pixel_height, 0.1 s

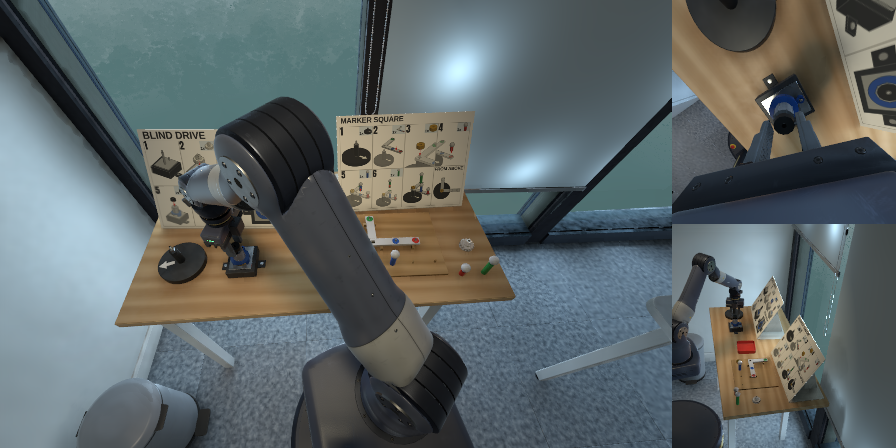R -267 615 406, -1 100 1, 18 -1 98, 34. Head -14 52. Camera 719, 0 79 61, 100 0 0

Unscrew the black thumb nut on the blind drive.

R233245104500500501487
